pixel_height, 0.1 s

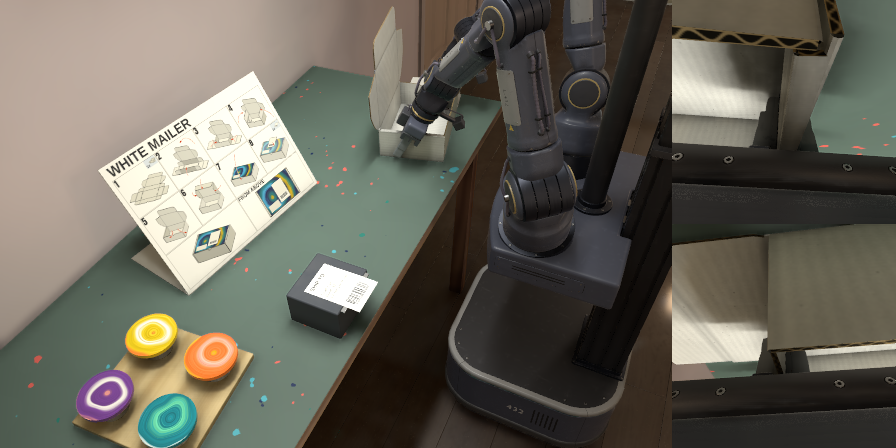R 183 854 1385, -44 89 13, -29 0 -96, 3. L 86 852 1164, -44 89 13, -29 0 -96, 10. Base. Camera 872, -6 68 73, 100 9 0

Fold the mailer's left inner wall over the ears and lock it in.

R427103009500501500497 L398153007501501502498 B500500500
